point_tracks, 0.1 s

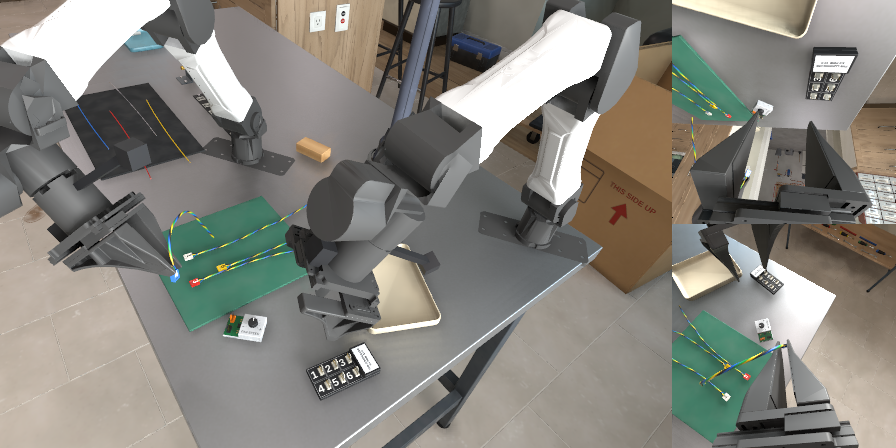R -194 47 491, 57 77 30, -22 49 -85, 9. L -8 114 545, -58 65 49, 22 70 -67, 64. Camera 533, 9 -73 -68
0: (92.1, 181.2, 0.455)
1: (174.9, 256.6, 0.503)
2: (161.1, 270.8, 0.478)
10: (387.9, 253.9, 0.487)
11: (335.8, 340.1, 0.517)
12: (321.9, 285.1, 0.574)

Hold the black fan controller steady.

0: (92.1, 181.2, 0.455)
1: (172.8, 258.7, 0.499)
2: (163.3, 268.5, 0.482)
10: (408.4, 257.2, 0.479)
11: (367.8, 351.1, 0.509)
12: (340.9, 296.7, 0.562)
